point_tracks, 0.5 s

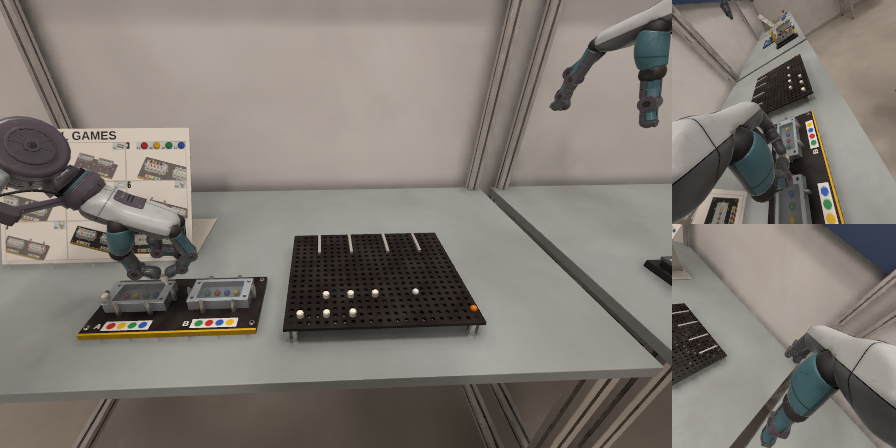R 455 -199 540, 0 85 52, -39 -48 79, 119, tips 21 -14 152, 30 130 154, 6 130 155. L -297 89 548, 0 86 52, -95 16 -28, 0, tips 24 -44 133, 27 -69 136, 9 -56 80. Base. Head -23 31. Camera 1246, 0 -86 -52
0: (634.3, 24.3, 0.477)
1: (647.4, 115.3, 0.485)
2: (561.0, 100.0, 0.594)
3: (0.021, -0.014, 0.152)
4: (0.030, 0.130, 0.154)
5: (0.006, 0.130, 0.155)
10: (143.1, 214.2, 0.486)
11: (158.4, 275.4, 0.545)
12: (170.9, 273.0, 0.550)
13: (0.024, -0.044, 0.133)
14: (0.027, -0.069, 0.136)
15: (0.009, -0.056, 0.080)
base: (0.000, 0.000, 0.000)
head: (-0.405, 0.543)

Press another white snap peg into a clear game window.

0: (634.2, 24.5, 0.478)
1: (647.4, 115.4, 0.485)
2: (561.1, 100.2, 0.595)
10: (135.3, 227.6, 0.499)
11: (150.2, 286.0, 0.558)
12: (162.5, 284.1, 0.562)
13: (0.025, -0.052, 0.129)
14: (0.028, -0.062, 0.132)
